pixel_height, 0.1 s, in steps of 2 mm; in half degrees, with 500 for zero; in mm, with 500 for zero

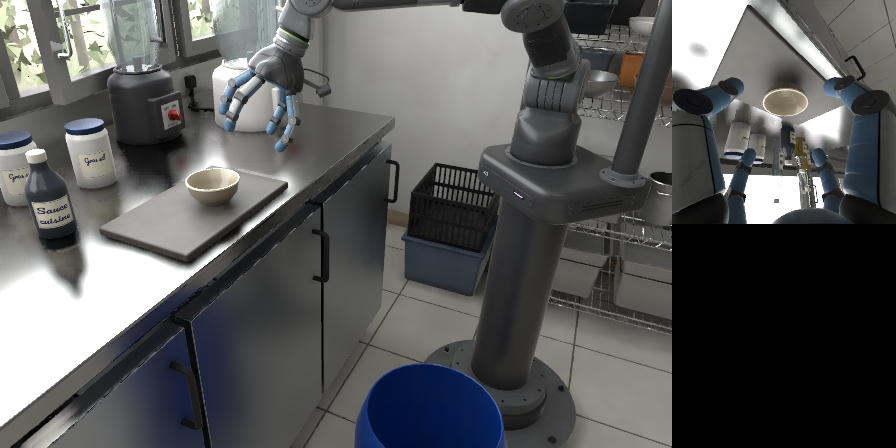R -151 310 917, -45 88 -14, -40 -34 -85, 120, tips 0 -68 146, 68 0 147, 0 68 146, -68 0 146. Camera 1297, 0 49 87, 100 -1 0

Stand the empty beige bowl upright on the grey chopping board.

done
